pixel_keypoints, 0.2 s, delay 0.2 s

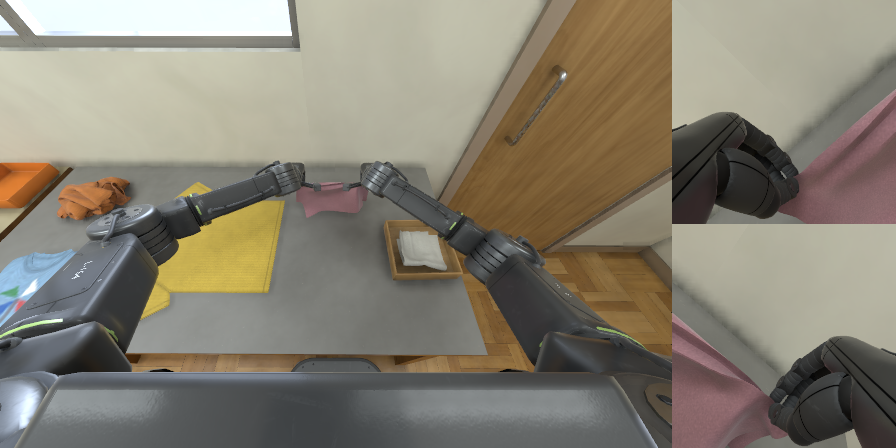R 92 -132 736, 0 37 93, 0 -93 37, 0, tips 13 38 102, 17 49 105, 3 49 104, -11 46 102, -24 48 92. L -113 -132 735, 0 36 93, 0 93 -36, 0, tips 13 -39 102, 17 -50 105, 4 -49 103, -11 -47 102, -23 -48 92. Base. Head 0 54. Camera 1445, 0 -58 -82

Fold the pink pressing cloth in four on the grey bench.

R532424511527454516527446513t500507497i500495498m500499500r500500500l500500500 L459424511465456514465444515t501494497i500507498m500500500r500500500 B500500500
